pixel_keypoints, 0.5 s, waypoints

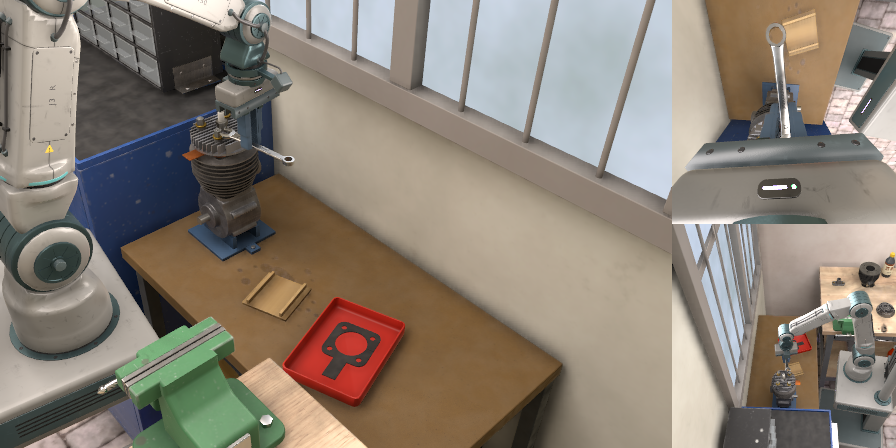R -153 -151 1267, -2 79 62, -62 47 -63, 13. Base. Camera 943, 2 -79 -61

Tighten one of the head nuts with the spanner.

R405283504413369501405376507
